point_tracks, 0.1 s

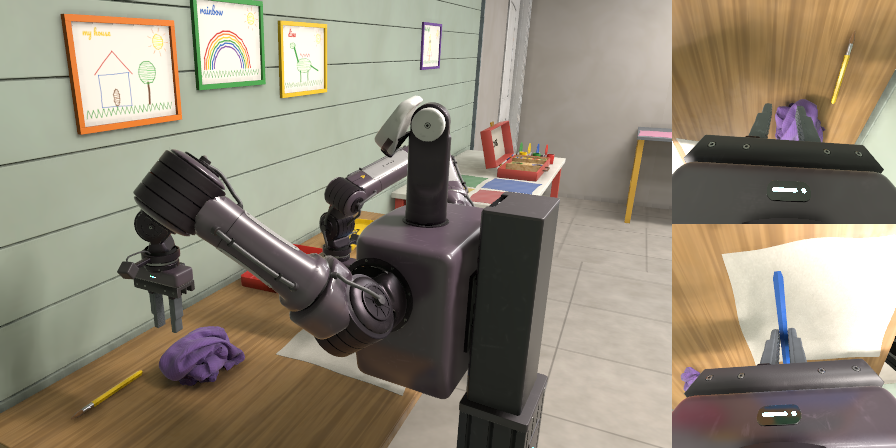R 2 198 1359, 0 95 30, 87 16 -48, 12. L -327 193 1063, 0 95 30, -89 -14 44, 34. Base. Camera 1486, 0 -95 -31
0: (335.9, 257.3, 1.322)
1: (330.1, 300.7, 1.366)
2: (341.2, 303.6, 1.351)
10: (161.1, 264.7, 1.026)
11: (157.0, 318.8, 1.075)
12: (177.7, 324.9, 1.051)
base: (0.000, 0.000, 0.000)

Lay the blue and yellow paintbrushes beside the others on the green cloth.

0: (335.6, 257.3, 1.323)
1: (330.5, 300.9, 1.366)
2: (340.4, 303.5, 1.352)
10: (144.9, 268.7, 1.041)
11: (141.5, 321.9, 1.089)
12: (161.6, 328.0, 1.065)
